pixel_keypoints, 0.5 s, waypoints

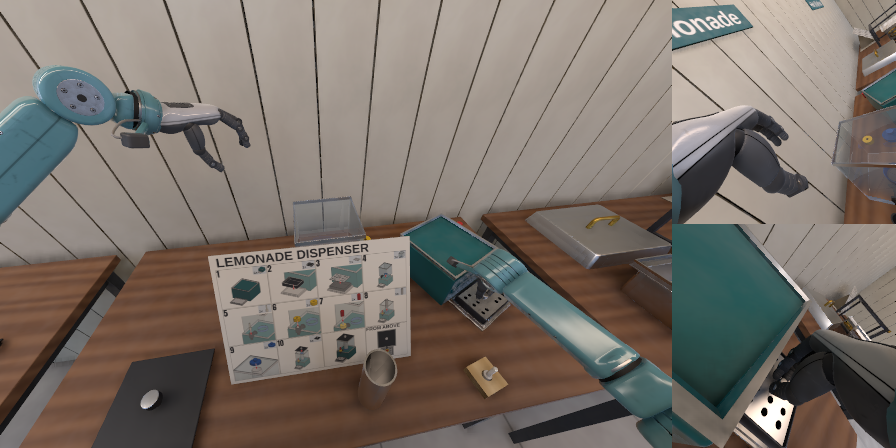R 412 192 629, 4 76 65, 81 -40 42, 8, tips 15 34 124, 21 53 124, 3 62 126. L -226 -153 484, 26 48 84, -58 77 -27, 61, tips 15 -9 124, 21 -84 126, 4 -85 125. Base. Head 6 40. Camera 603, 0 -76 -65

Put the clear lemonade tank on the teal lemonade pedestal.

R678530400653585408659567430t500491500i500515501m501507500 L399372654421448619441427588t500488500i500513500m500513500 B500500500
